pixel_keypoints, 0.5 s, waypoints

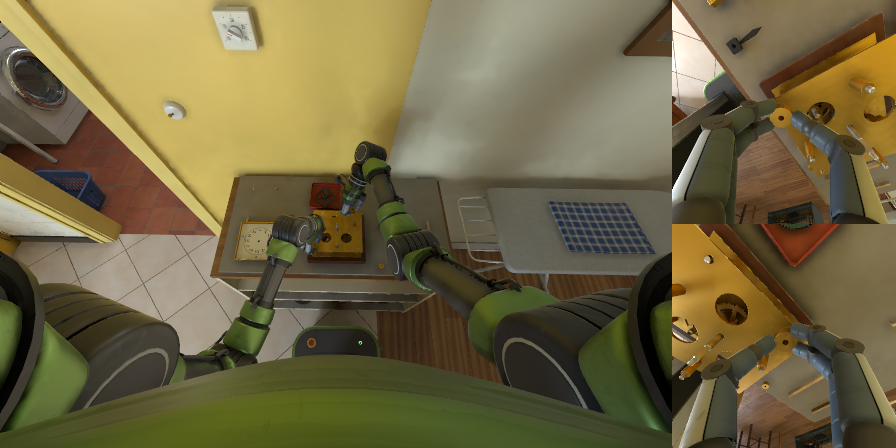R 59 -55 946, 0 46 89, 63 -69 36, 15, tips 0 -17 145, 12 15 147, -12 15 146. L -73 67 886, 0 45 89, 58 -73 37, 15, tips 0 16 145, 12 -17 146, -12 -17 146. Base. Head 0 63. Camera 953, 0 -45 -89

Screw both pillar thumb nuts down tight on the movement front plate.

R517452507513481510517476504t500508497i500492497m500492497 L475507514480527509476532516t500492497i500508497m500508497 B500500500
